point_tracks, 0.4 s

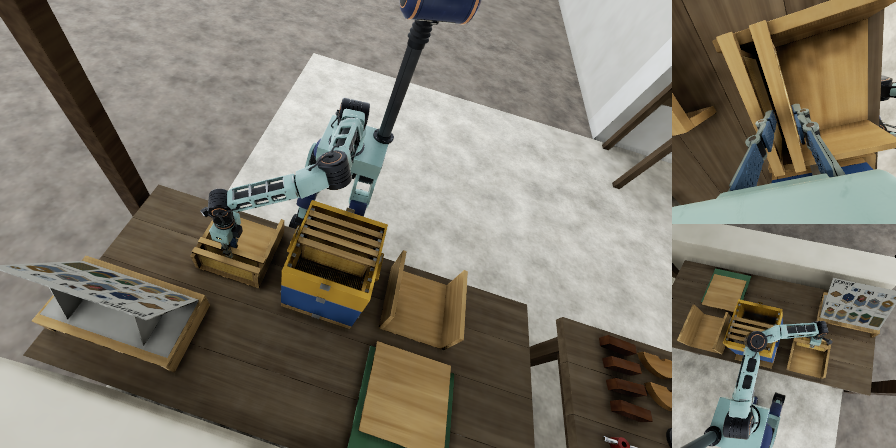R -383 90 1203, -15 53 83, 27 -79 55, 31. Base. Camera 1228, 15 -54 -83
0: (226.0, 230.6, 1.103)
1: (227.1, 253.4, 1.189)
2: (233.3, 241.8, 1.217)
base: (0.000, 0.000, 0.000)

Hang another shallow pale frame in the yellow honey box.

0: (226.1, 230.6, 1.103)
1: (229.0, 249.8, 1.197)
2: (231.5, 245.3, 1.208)
